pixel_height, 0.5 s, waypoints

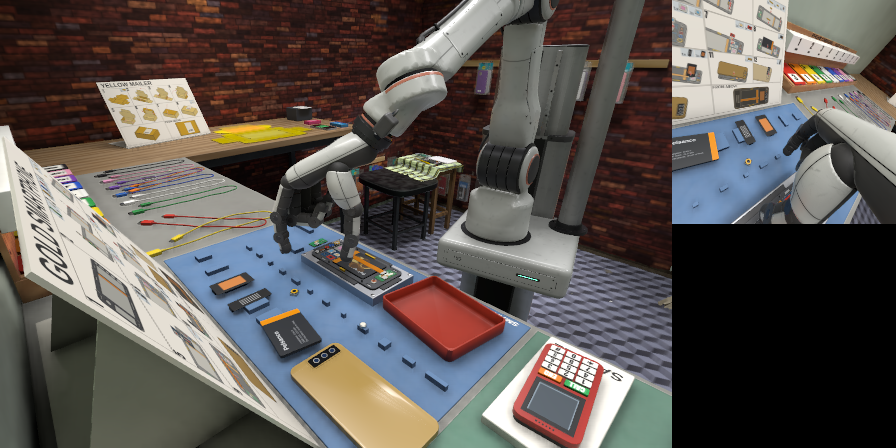R -38 286 542, -4 99 -13, -96 0 28, 56, tips 22 13 177, 22 120 178, 9 61 105, -14 57 94, -31 56 84. Base. Camera 344, 0 41 91, 100 1 0

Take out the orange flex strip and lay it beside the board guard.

R364242056501567499501t500499500i500500500m500500500r500500500l500500500 B500500500
